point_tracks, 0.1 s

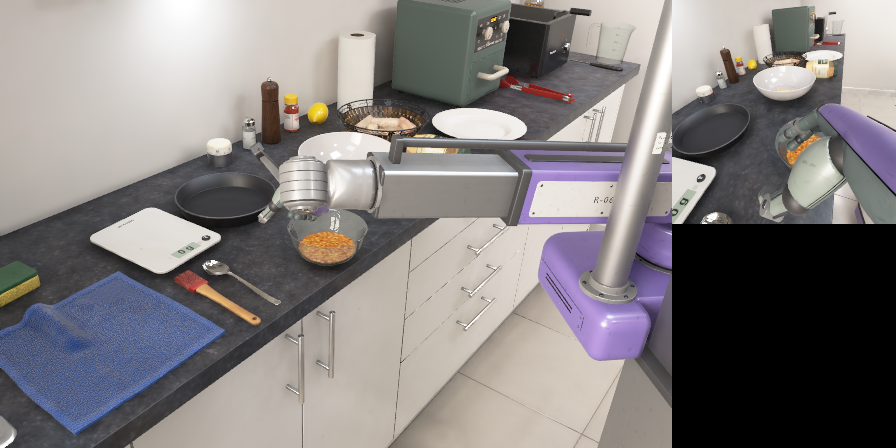R -100 -26 1143, -56 43 71, 59 -39 70, 59, tips 15 11 122, 24 86 123, 6 84 123, -9 31 79, -18 32 71. Camera 1606, 2 -87 -50
0: (314.4, 175.5, 1.058)
1: (263.1, 217.1, 1.115)
2: (292.4, 200.2, 1.171)
3: (0.015, 0.011, 0.122)
4: (0.024, 0.086, 0.123)
5: (0.006, 0.084, 0.123)
6: (-0.009, 0.031, 0.079)
7: (-0.018, 0.032, 0.071)

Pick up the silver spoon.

0: (310.3, 188.9, 1.066)
1: (263.5, 229.7, 1.128)
2: (287.6, 215.4, 1.174)
3: (0.015, 0.016, 0.122)
4: (0.024, 0.076, 0.123)
5: (0.006, 0.073, 0.123)
